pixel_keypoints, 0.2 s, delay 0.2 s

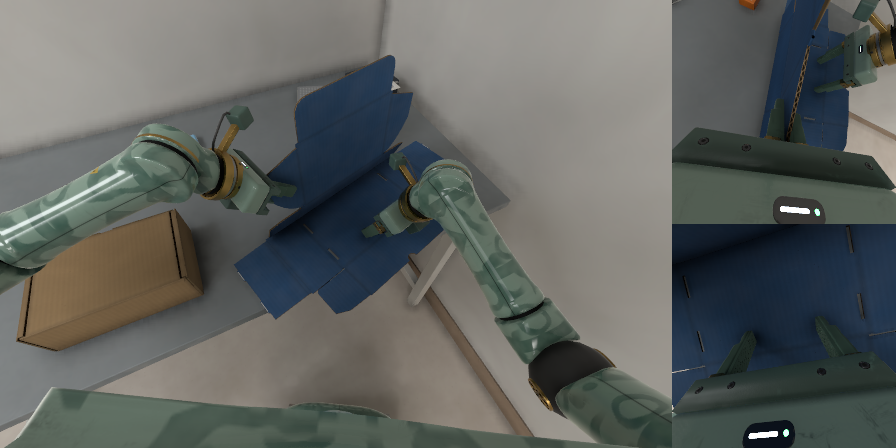R 102 -8 643, -31 21 93, 75 -54 37, 84. L -87 -63 523, 54 3 84, 65 62 -44, 3. Base. Camera 544, 0 -56 -83

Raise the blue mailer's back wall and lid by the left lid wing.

R574474514527517510562476513 L366384605433418559429414561 B500500500
